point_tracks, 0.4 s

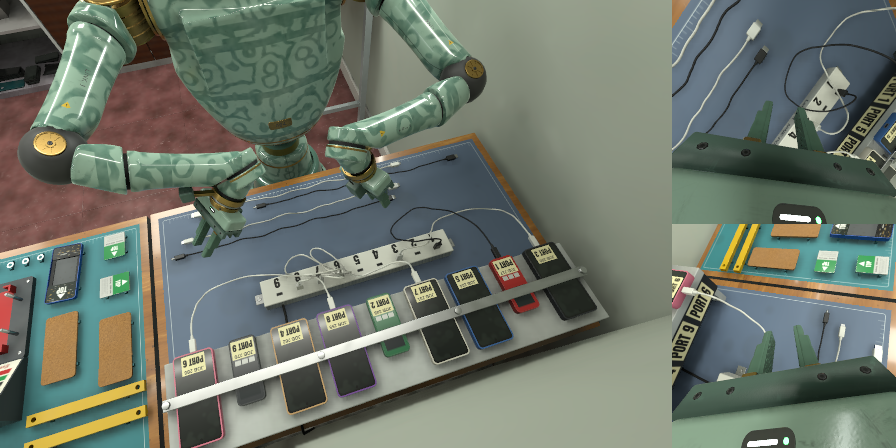R -294 49 772, -52 75 40, -67 -65 36, 28. L 102 -61 827, 39 42 82, 65 51 -57, 32. Base. Camera 832, -1 -47 -88
0: (223.3, 203.0, 0.724)
1: (208.0, 252.5, 0.763)
2: (196.5, 238.0, 0.781)
10: (361.5, 169.6, 0.729)
11: (386.0, 202.4, 0.812)
12: (370.3, 192.2, 0.842)
base: (0.000, 0.000, 0.000)

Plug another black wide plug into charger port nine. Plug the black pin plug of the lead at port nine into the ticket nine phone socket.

0: (218.4, 206.2, 0.745)
1: (198.0, 249.4, 0.790)
2: (191.3, 233.0, 0.810)
10: (353.7, 171.9, 0.759)
11: (383.2, 197.7, 0.841)
12: (371.5, 184.4, 0.870)
base: (0.000, 0.000, 0.001)
